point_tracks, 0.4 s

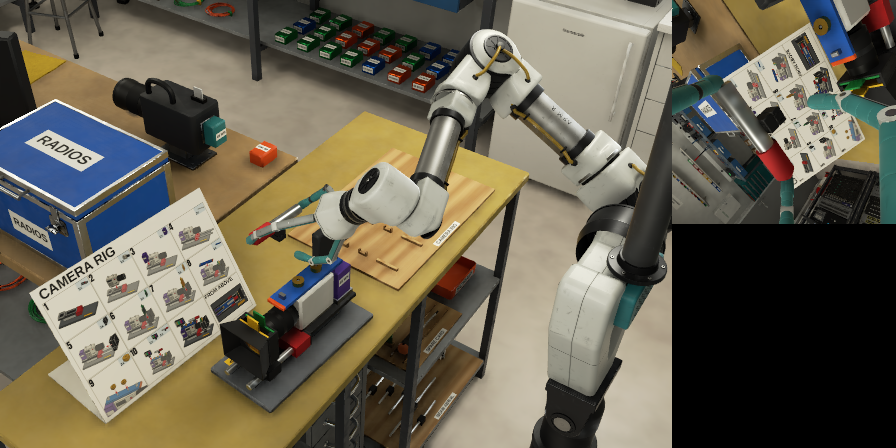R -86 26 1471, -56 26 79, -29 83 -48, 111, tips 0 -73 199, 29 17 200, -67 43 199. Base. Camera 1300, 1 -77 -64
0: (324.2, 220.3, 1.377)
1: (299.2, 207.9, 1.502)
2: (276.7, 267.6, 1.440)
3: (0.000, -0.073, 0.199)
4: (0.029, 0.017, 0.200)
5: (-0.067, 0.043, 0.199)
base: (0.000, 0.000, 0.000)

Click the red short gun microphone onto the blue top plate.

0: (324.9, 231.2, 1.393)
1: (298.9, 221.4, 1.515)
2: (279.2, 273.8, 1.460)
3: (0.001, -0.044, 0.199)
4: (0.029, 0.016, 0.200)
5: (-0.038, 0.005, 0.199)
base: (0.000, -0.001, 0.000)
